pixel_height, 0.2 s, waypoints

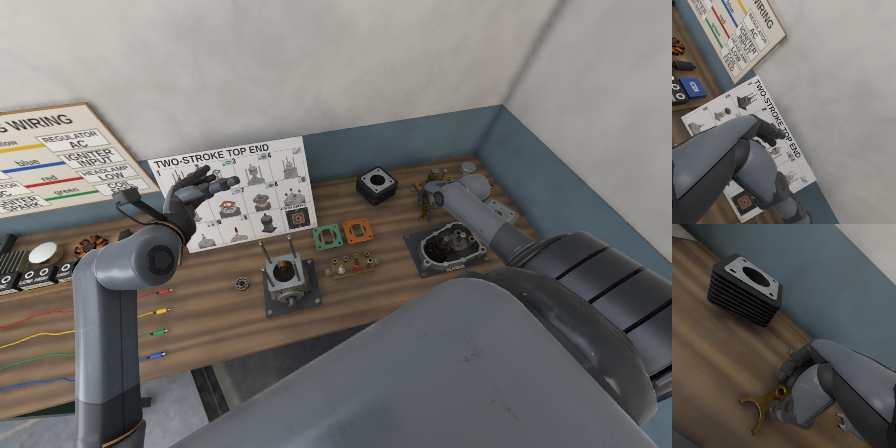R 320 713 549, 1 100 -1, -27 1 96, 28, tips 17 24 123, 25 68 125, 6 69 124, -13 40 66. L -240 382 367, 63 10 77, 74 -40 -55, 96, tips 17 13 122, 29 -106 123, 6 -107 125, -18 -107 121. Base. Camera 739, 0 83 55, 100 0 0

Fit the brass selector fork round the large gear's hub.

R425206021500500500492t500504500i499495500m500496500r500500499 L218177356 B500500500
